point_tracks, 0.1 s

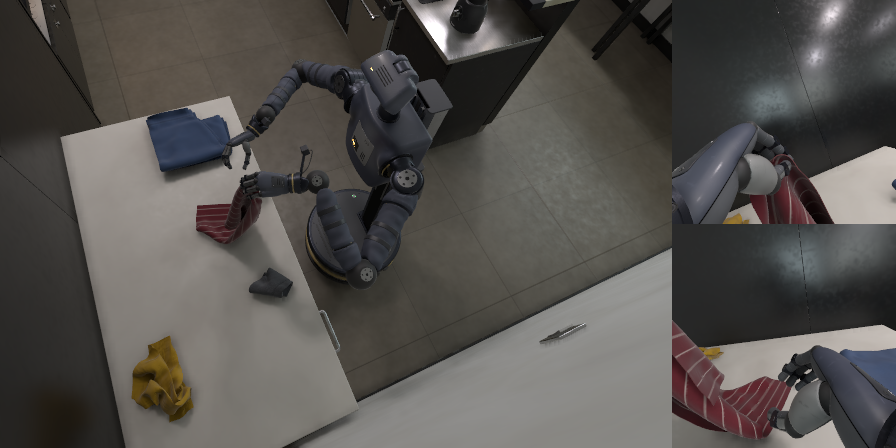R -373 -220 1501, -7 97 21, -92 1 -38, 38, tips 15 21 124, 21 73 125, 4 74 125, -12 74 122, -28 76 109. L -275 -125 1230, -80 11 59, 60 4 80, 0, tips 17 -52 120, 21 -62 127, 3 -55 123, -12 -52 121, -28 -54 110. Base. Camera 2252, 11 -41 -90
0: (237.1, 132.6, 1.476)
1: (244.1, 165.3, 1.512)
2: (228.6, 164.7, 1.490)
3: (0.015, 0.021, 0.124)
4: (0.021, 0.073, 0.125)
5: (0.004, 0.074, 0.125)
6: (-0.012, 0.074, 0.122)
7: (-0.028, 0.076, 0.109)
10: (273.7, 175.8, 1.158)
11: (248.9, 183.1, 1.237)
12: (243.9, 182.3, 1.222)
13: (0.017, -0.052, 0.120)
14: (0.021, -0.062, 0.127)
15: (0.003, -0.055, 0.123)
16: (-0.012, -0.052, 0.121)
17: (-0.028, -0.054, 0.110)
base: (0.000, 0.000, 0.000)

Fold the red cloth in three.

0: (244.7, 134.1, 1.463)
1: (248.5, 167.4, 1.500)
2: (233.0, 165.3, 1.479)
3: (0.015, 0.020, 0.125)
5: (0.004, 0.072, 0.125)
6: (-0.013, 0.074, 0.122)
7: (-0.028, 0.075, 0.109)
10: (273.7, 175.7, 1.158)
11: (248.9, 183.1, 1.237)
12: (243.9, 182.3, 1.221)
13: (0.021, -0.079, 0.101)
14: (0.020, -0.033, 0.114)
15: (0.004, -0.048, 0.119)
17: (-0.028, -0.055, 0.110)
